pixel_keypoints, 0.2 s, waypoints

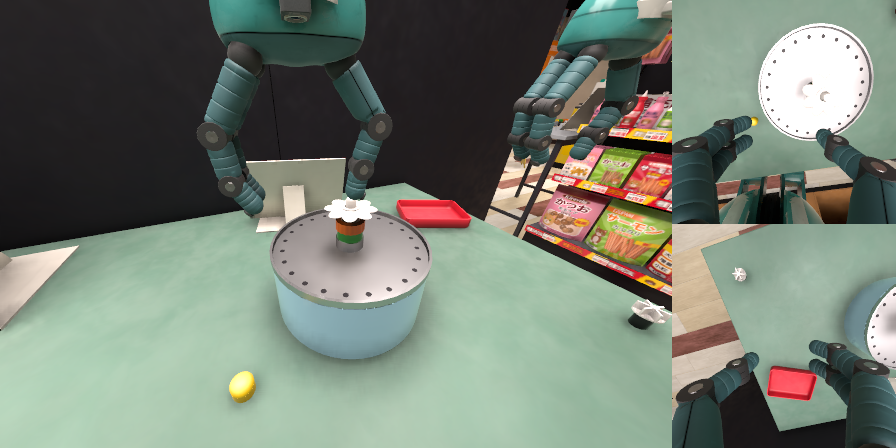R 266 -91 268, 0 86 50, -98 9 -17, 55, tips 0 -36 146, 12 35 147, -12 35 147. L -26 -32 191, 1 87 50, 98 -10 16, 70, tips 0 44 145, 12 -43 147, -12 -43 147. Base. Head -11 30. Camera 250, 0 -87 -50

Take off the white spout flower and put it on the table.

R784186500745383501692387498t500500500i500500500m500500500 L497165658545416611449425616t500500500i500500500m500500500 B500500500 E501500
